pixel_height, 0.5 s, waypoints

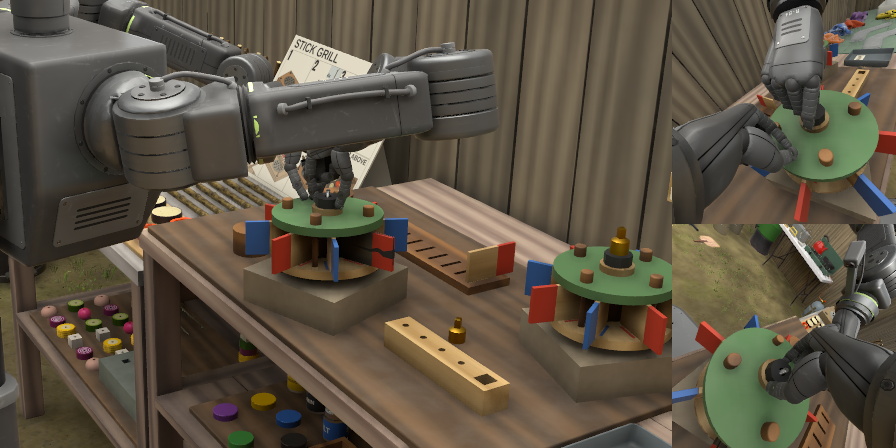R 6 537 1500, 2 100 -1, -81 2 59, 16, tips 15 20 104, 12 60 105, 6 37 54, -8 33 49, -18 33 44. L -23 551 1553, 2 91 -42, -100 1 -1, 0, tips 17 -33 103, 14 -46 103, 6 -37 60, -8 -34 54, -18 -33 48. Base. Camera 705, 1 36 93, 100 -3 0

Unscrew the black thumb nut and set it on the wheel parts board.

R328197168500450502486t498520494i504475492m500501499r500501499l500501499 L307199145500500501506t496507502i499493502m500500500r500500500l500500500 B500500500
